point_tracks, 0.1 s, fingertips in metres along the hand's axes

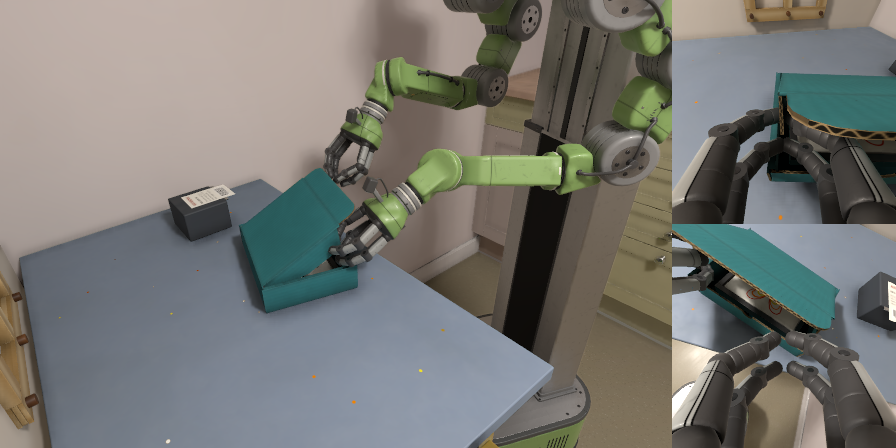R 5 -106 973, -48 88 5, -79 -46 41, 4, tips 18 -10 147, 18 10 147, -18 10 147, -18 -10 147. L 3 54 816, -79 61 1, -35 -46 81, 0, tips 19 4 145, 18 -8 145, -18 -5 145, -18 4 145. Base. Camera 544, -6 -86 -51
0: (362.8, 129.2, 0.967)
1: (341.4, 178.4, 0.969)
2: (333.1, 174.1, 0.978)
3 thumb: (0.018, -0.010, 0.147)
4 index: (0.018, 0.010, 0.147)
5 middle: (-0.018, 0.010, 0.147)
6 ring: (-0.018, -0.010, 0.147)
10: (386.7, 212.4, 0.815)
11: (334.9, 248.6, 0.824)
12: (338.6, 254.0, 0.808)
13 thumb: (0.019, 0.004, 0.145)
14 index: (0.018, -0.008, 0.145)
15 middle: (-0.018, -0.005, 0.145)
16 ring: (-0.018, 0.004, 0.145)
base: (0.000, 0.000, 0.000)

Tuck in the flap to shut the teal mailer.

0: (355.9, 119.2, 0.942)
1: (342.1, 172.9, 0.954)
2: (332.4, 169.4, 0.960)
10: (386.2, 213.0, 0.816)
11: (334.8, 249.4, 0.825)
12: (338.5, 254.9, 0.809)
13 thumb: (0.018, -0.023, 0.126)
14 index: (0.021, 0.032, 0.115)
15 middle: (-0.018, 0.036, 0.112)
16 ring: (-0.018, -0.036, 0.112)
